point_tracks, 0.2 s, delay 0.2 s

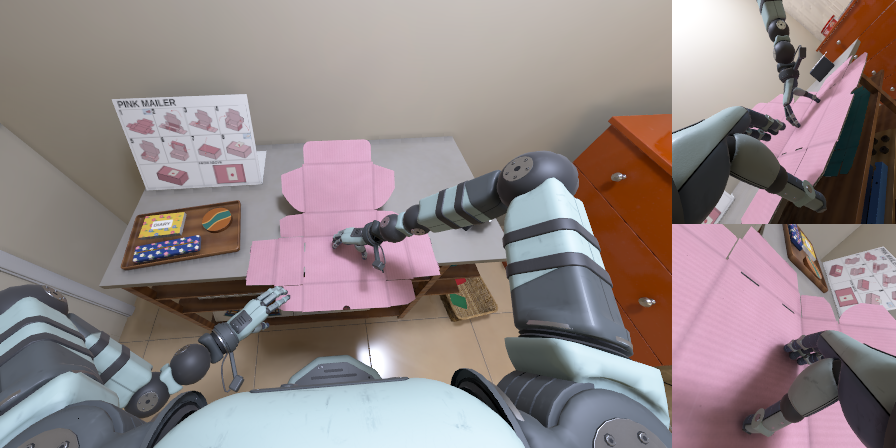R 42 84 765, -3 55 83, -91 -35 20, 81, tips 13 -9 103, 18 89 104, 3 90 105, -11 90 102. L -151 219 625, 39 11 91, -55 82 14, 81, tips 13 11 103, 17 -85 105, 4 -90 105, -11 -90 102. Base. Head -4 56. Camera 1493, 0 -56 -83
0: (352.1, 229.3, 0.665)
1: (363.9, 256.3, 0.755)
2: (333.7, 244.1, 0.775)
3: (0.013, -0.009, 0.103)
4: (0.018, 0.089, 0.104)
5: (0.003, 0.090, 0.105)
6: (-0.011, 0.090, 0.102)
10: (239.7, 322.0, 0.516)
11: (264.8, 324.9, 0.633)
12: (285.5, 294.2, 0.618)
13: (0.013, 0.011, 0.103)
14: (0.017, -0.085, 0.105)
15: (0.004, -0.090, 0.105)
16: (-0.011, -0.090, 0.102)
base: (0.000, 0.000, 0.000)
head: (-0.070, 0.976)

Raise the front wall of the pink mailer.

0: (352.5, 230.6, 0.670)
1: (363.0, 256.9, 0.760)
2: (335.8, 246.0, 0.779)
3: (0.014, -0.006, 0.103)
5: (0.002, 0.088, 0.106)
10: (271.6, 355.8, 0.532)
11: (296.0, 344.4, 0.653)
12: (311.6, 316.0, 0.623)
13: (0.013, 0.010, 0.103)
14: (0.017, -0.089, 0.104)
15: (0.003, -0.090, 0.106)
16: (-0.011, -0.089, 0.102)
